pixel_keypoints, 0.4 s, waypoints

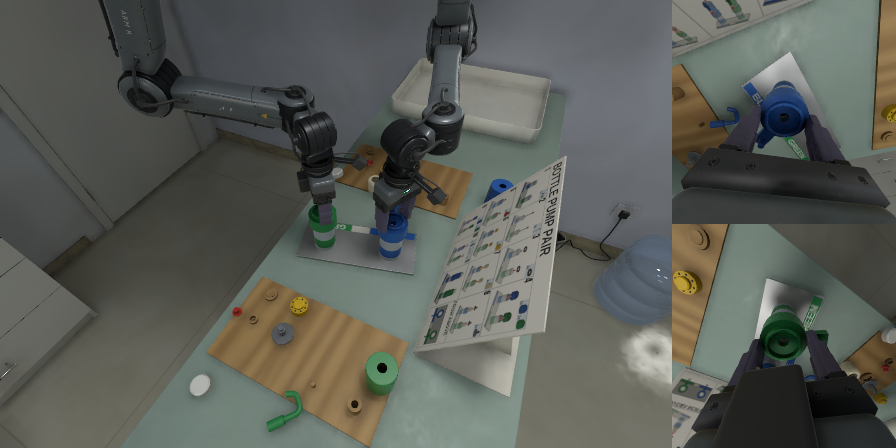R -33 -36 808, 4 66 75, -26 -72 64, 63. L 132 -12 778, 4 65 76, -82 45 -35, 63. Base. Camera 724, -4 -65 -76

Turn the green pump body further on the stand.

R481418498501483518469470481 L562432500556512483556472515 B500500500
